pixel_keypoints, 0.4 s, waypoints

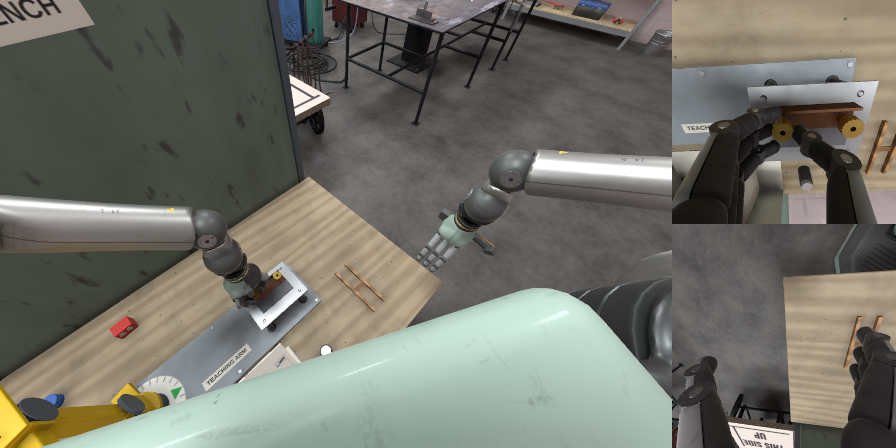R 313 54 711, 3 41 91, -70 66 -28, 126, tips 0 -86 138, 23 85 140, 0 85 140, -23 84 140. L -235 198 706, 1 56 83, 80 -49 33, 19, tips 0 18 145, 23 -12 145, 0 -19 147, -23 -11 145. Base. Camera 835, 0 -56 -83

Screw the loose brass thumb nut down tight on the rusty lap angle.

R624500500620501501591553499t500500500i500500500m500501500r500501500 L405578498421604487414599510t500492497i500500500m500510497r500500500 B500500500
